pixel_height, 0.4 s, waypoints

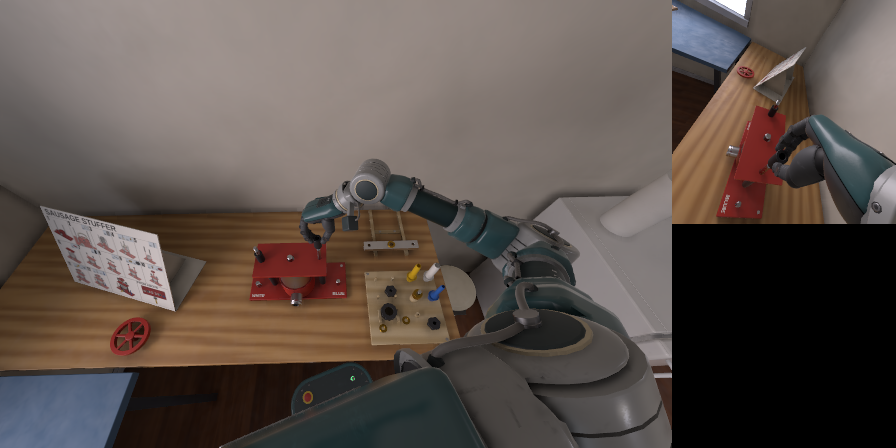R -48 535 317, -6 99 -16, -97 -2 24, 13, tips 15 33 125, 23 62 125, 7 61 125, -10 43 56, -22 42 51. Base. Camera 839, 0 83 56, 100 0 0

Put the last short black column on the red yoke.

R317239297499500500487t501516495i499493498m500490495r500500500l501499500 B500500500
